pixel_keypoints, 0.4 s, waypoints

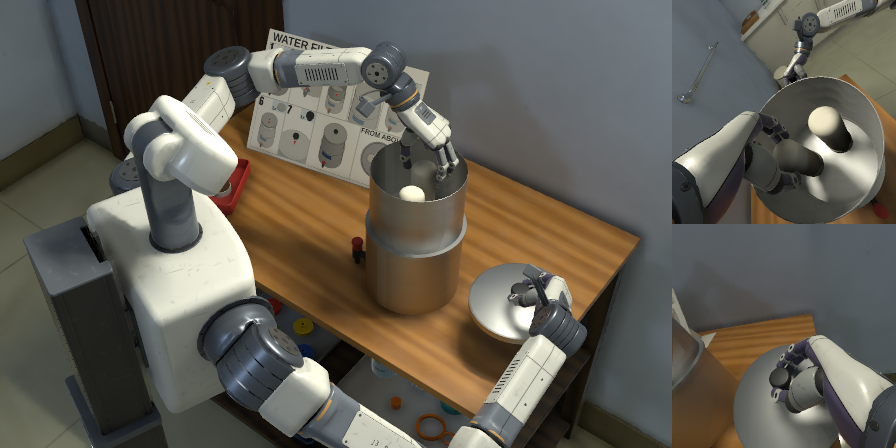R 353 129 1644, -46 6 89, 79 -44 43, 26, tips 14 26 124, 23 68 125, 5 66 125, -10 43 56, -22 41 51. L 172 -107 1686, 1 72 70, -85 -36 38, 55, tips 16 -12 125, 24 -81 126, 6 -81 125, -9 -40 60, -21 -40 54. Camera 1370, -2 -72 -69

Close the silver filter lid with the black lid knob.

R727601500678605502690594498t503522493i499486496m501493497r500499500l500500500 L590342500570414493605419505t499499500i500499500m500499500r500500503l500501504
